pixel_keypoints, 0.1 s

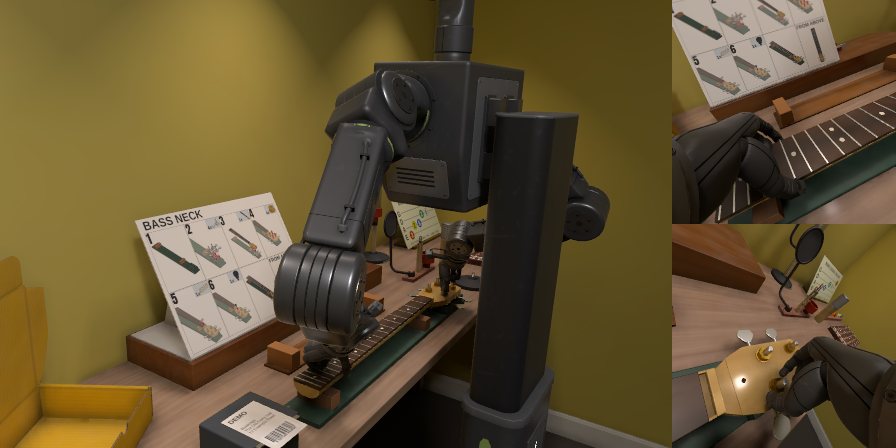R 297 182 1448, -3 97 24, 2 -24 97, 14, tips 15 21 104, 13 59 106, 5 37 63, -9 34 56, -18 33 50. L -8 280 1037, 22 79 57, 84 15 -53, 34, tips 12 -8 105, 12 -71 105, 5 -38 53, -8 -36 47, -18 -35 43. Base. Camera 525, 3 -97 -24

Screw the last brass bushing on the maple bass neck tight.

R611535499609602496605594502t498500501i500500500m500500500r500500500l500500500 L481648500504715503487706496t501486499i502515499m500500500r500500500l500500500 B500500500
